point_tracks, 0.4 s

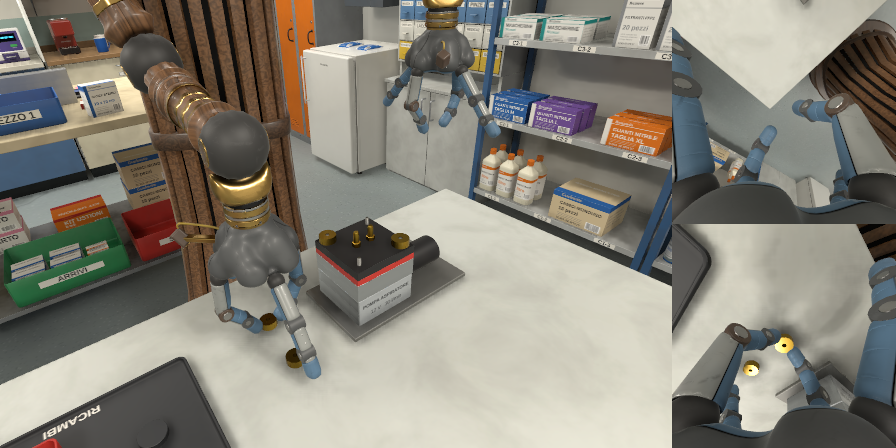R -107 146 633, 5 85 52, 81 -34 48, 21, tips 0 -20 178, 132 0 168, 0 20 178, -131 0 169. L 207 -215 854, 5 85 52, -81 34 -47, 39, tips 0 30 179, 144 0 160, 0 -29 179, -146 0 158. Camera 472, -5 -85 -52
0: (254.6, 253.8, 0.571)
1: (254.8, 321.9, 0.624)
2: (277.8, 310.2, 0.643)
3: (0.000, -0.020, 0.178)
4: (0.132, 0.000, 0.168)
5: (0.000, 0.020, 0.178)
6: (-0.131, 0.000, 0.169)
10: (437.6, 60.7, 0.791)
11: (423.3, 124.1, 0.840)
12: (442.7, 117.9, 0.868)
13: (0.000, 0.030, 0.179)
14: (0.144, 0.000, 0.160)
15: (0.000, -0.029, 0.179)
16: (-0.146, 0.000, 0.158)

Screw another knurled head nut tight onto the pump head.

0: (253.4, 233.2, 0.555)
1: (258.1, 302.7, 0.611)
2: (273.0, 295.5, 0.624)
3: (0.000, -0.011, 0.173)
4: (0.120, 0.000, 0.175)
5: (0.000, 0.007, 0.171)
6: (-0.120, 0.000, 0.175)
10: (437.6, 60.6, 0.791)
11: (423.2, 124.1, 0.840)
12: (442.7, 117.9, 0.868)
13: (0.000, 0.029, 0.179)
14: (0.146, 0.000, 0.158)
